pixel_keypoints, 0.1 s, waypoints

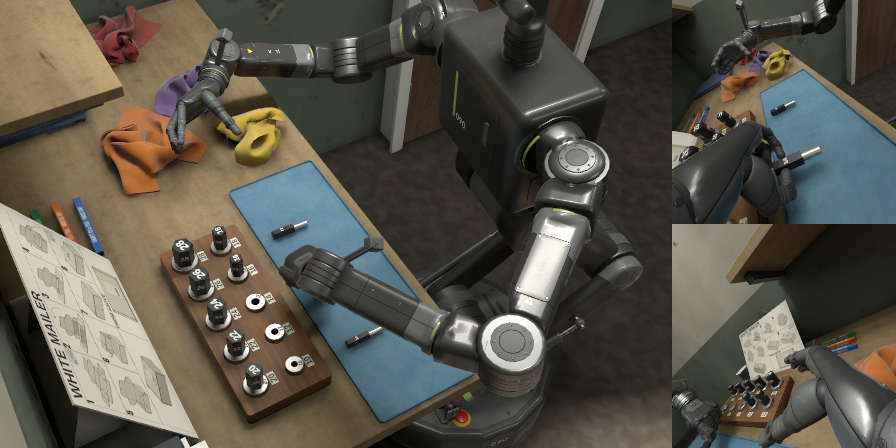R -250 -173 1556, 41 82 -39, -87 24 -42, 96, tips 15 -12 123, 21 106 124, 4 106 125, -13 107 122, -28 104 102. L -32 112 1453, 14 55 82, 53 66 -53, 7, tips 18 -31 107, 19 -62 108, 6 -44 64, -10 -42 57, -22 -41 52. Base. Camera 1227, 3 -65 -76

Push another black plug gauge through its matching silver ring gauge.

R352298500 L475510482472582477466569475t500494496i501508496m500500500r500500500l500500500 B500500500
